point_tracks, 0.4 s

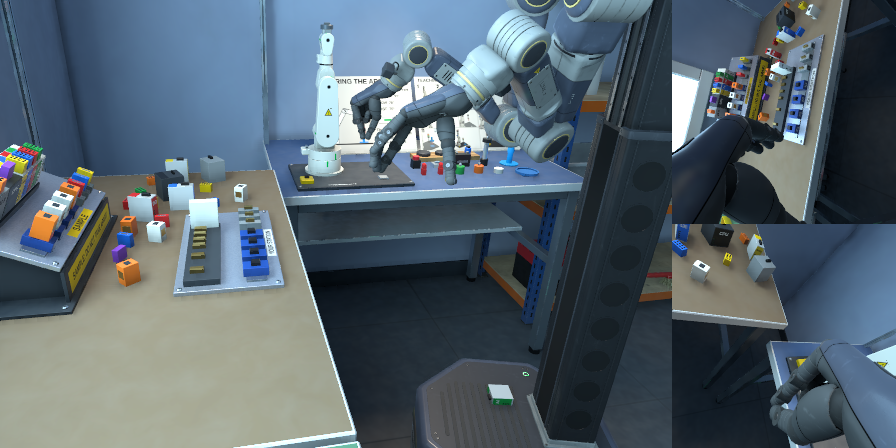R 71 -224 1253, -2 91 41, -89 -21 41, 0, tips 14 38 124, 18 49 125, 6 44 69, -10 41 61, -22 40 55. L 124 -84 794, -21 98 5, 88 21 -42, 96, tips 15 12 123, 21 -106 124, 4 -106 125, -13 -107 122, -28 -104 102. Base. Camera 1244, 3 -91 -40
0: (365.9, 83.8, 1.204)
1: (367.1, 133.7, 1.249)
2: (359.8, 132.6, 1.257)
3: (0.014, 0.038, 0.124)
4: (0.018, 0.049, 0.125)
5: (0.006, 0.044, 0.069)
6: (-0.010, 0.041, 0.061)
7: (-0.022, 0.040, 0.055)
10: (430.5, 94.8, 0.788)
11: (449.8, 176.4, 0.770)
12: (380.0, 164.1, 0.819)
13: (0.015, 0.012, 0.123)
14: (0.021, -0.106, 0.124)
15: (0.004, -0.106, 0.125)
16: (-0.013, -0.107, 0.122)
17: (-0.028, -0.104, 0.102)
base: (0.000, 0.000, 0.000)

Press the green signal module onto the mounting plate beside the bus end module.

0: (368.8, 89.1, 1.203)
1: (373.2, 139.0, 1.244)
2: (365.8, 138.4, 1.253)
3: (0.014, 0.032, 0.124)
4: (0.018, 0.060, 0.127)
6: (-0.011, 0.041, 0.061)
7: (-0.021, 0.040, 0.055)
10: (429.9, 94.9, 0.788)
11: (449.2, 176.5, 0.771)
12: (379.5, 164.2, 0.819)
